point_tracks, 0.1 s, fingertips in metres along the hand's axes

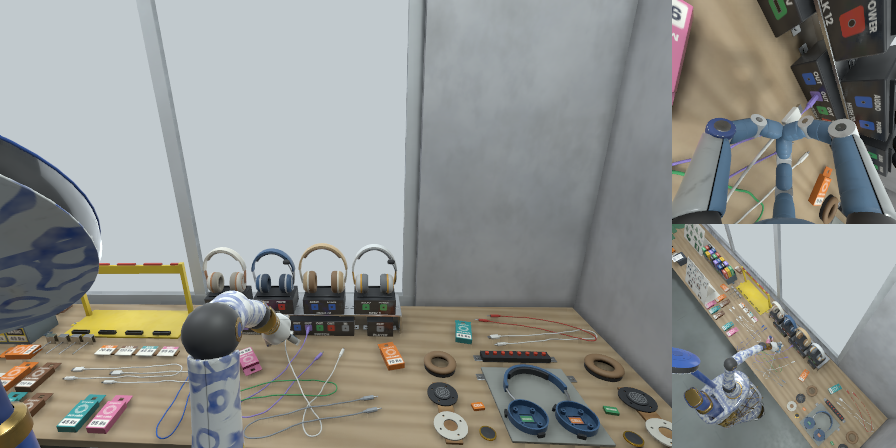R -153 360 1124, 22 50 84, 85 -51 9, 1, tips 0 -10 132, 5 3 131, -8 5 132. Base. Camera 784, -4 -94 -33
0: (273.3, 326.2, 1.024)
1: (284.1, 337.6, 1.124)
2: (289.8, 334.1, 1.125)
3 thumb: (0.000, -0.010, 0.132)
4 index: (0.005, 0.003, 0.131)
5 middle: (-0.008, 0.005, 0.132)
base: (0.000, 0.000, 0.000)

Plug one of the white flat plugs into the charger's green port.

0: (255.3, 331.7, 1.036)
1: (268.0, 339.5, 1.141)
2: (273.1, 335.8, 1.142)
3 thumb: (0.000, -0.007, 0.130)
4 index: (0.003, 0.002, 0.129)
5 middle: (-0.004, 0.002, 0.129)
